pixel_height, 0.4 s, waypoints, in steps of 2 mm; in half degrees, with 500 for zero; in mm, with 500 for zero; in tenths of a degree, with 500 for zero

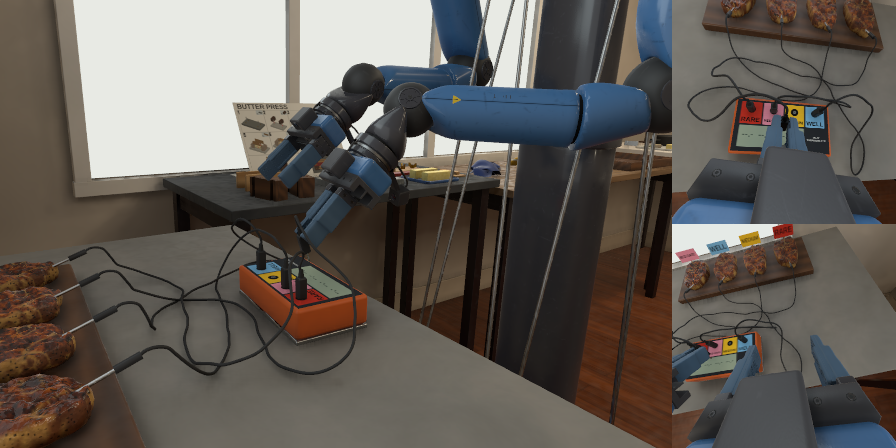R -95 126 823, -64 66 -39, -52 0 85, 73. L -31 180 649, -61 74 -29, -44 -1 90, 11. Base. Camera 1132, 1 25 97, 100 -2 0

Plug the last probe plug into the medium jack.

R275174502501500500521 L283242467485504529489 B500500500
